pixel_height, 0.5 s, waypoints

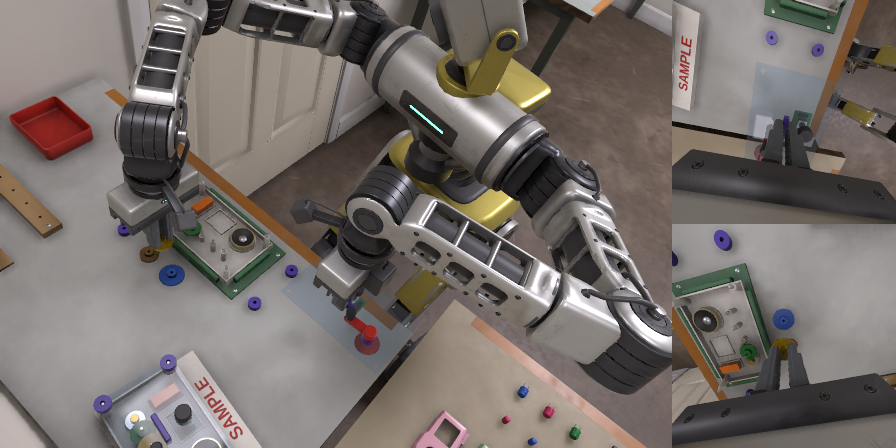R -140 663 453, -1 100 0, -64 -1 -77, 12. L 127 623 355, 0 100 0, 64 0 77, 6. Base. Camera 737, 15 78 60, 98 -18 0

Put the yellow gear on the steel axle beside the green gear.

R192213063501500499489 L343296114500500500494 B500500500
